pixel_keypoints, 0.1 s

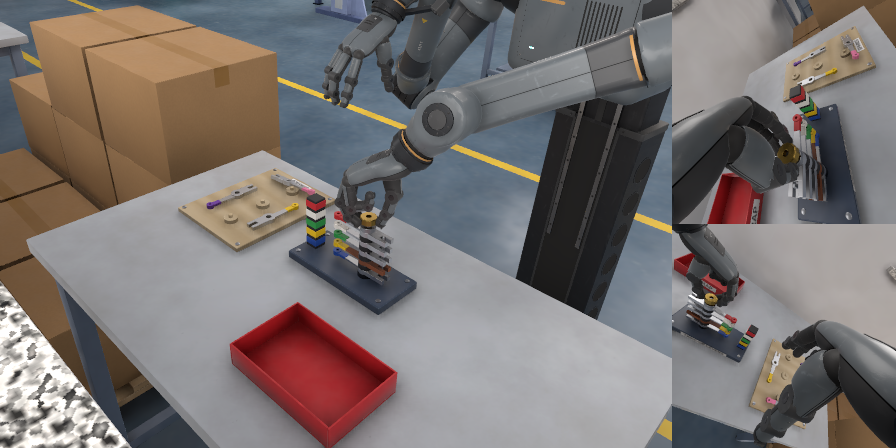R 54 -245 1049, -2 84 55, -79 32 -52, 96, tips 17 -13 122, 29 106 123, 6 107 125, -18 107 121. L 53 -11 908, -2 84 54, 94 20 -27, 21, tips 17 -28 123, 25 -68 125, 6 -64 124, -13 -40 61. Base. Camera 619, 2 -84 -55

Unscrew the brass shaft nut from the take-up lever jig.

R531203500551293500503312500t500500500 L536386499540488506525487495t501490498i500505499m500504499r500500498 B500500500
